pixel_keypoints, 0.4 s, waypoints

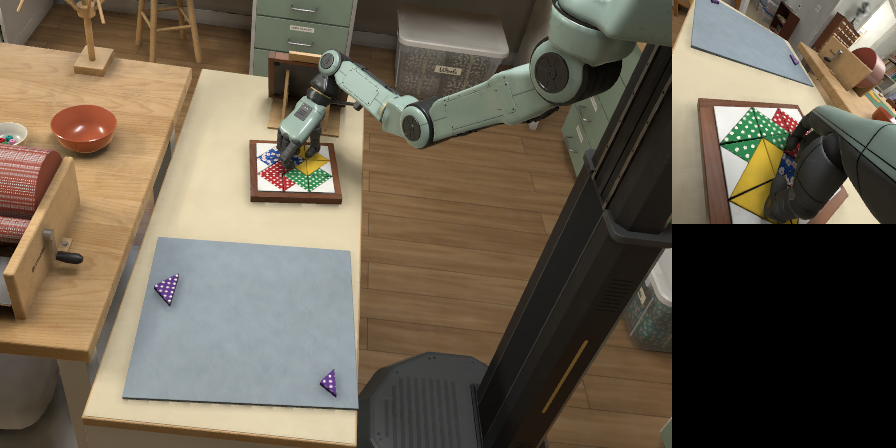R -96 -160 1826, -13 72 68, -66 45 -60, 28, tips 23 24 129, 22 89 131, 8 52 89, -14 49 79. Base. Camera 1169, 13 -72 -68

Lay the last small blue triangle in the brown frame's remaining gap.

R470313479473366481458378479t499499500i499501500m500500500r500500500 B500500500
